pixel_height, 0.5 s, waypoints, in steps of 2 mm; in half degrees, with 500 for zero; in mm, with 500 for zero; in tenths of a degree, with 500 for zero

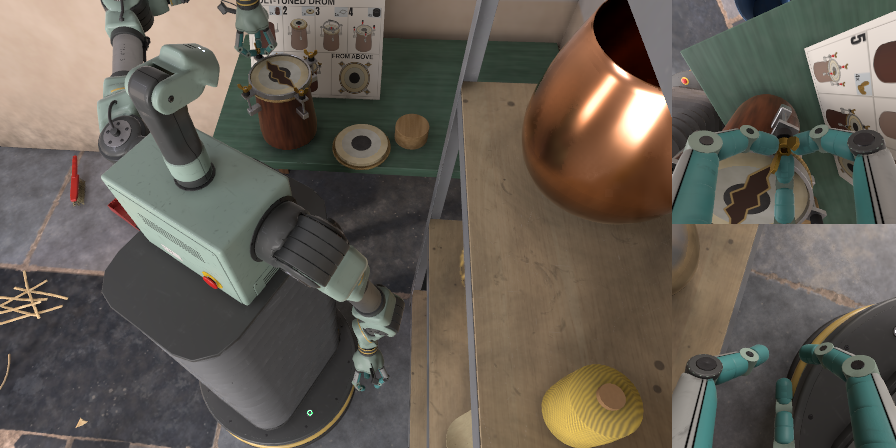R 36 1506 352, 1 91 -42, -94 15 30, 36, tips 0 -26 146, 22 13 147, -22 13 147. L -256 849 1104, -1 100 0, -7 0 100, 10, tips 0 15 131, 12 -7 132, -10 -5 131. Base. Camera 1839, -4 85 53, 100 4 0

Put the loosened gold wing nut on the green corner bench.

R368381167500500500501t500500501i501500500m500500500 L257051497500353500490t500495496i490506492m508504494 B500500500
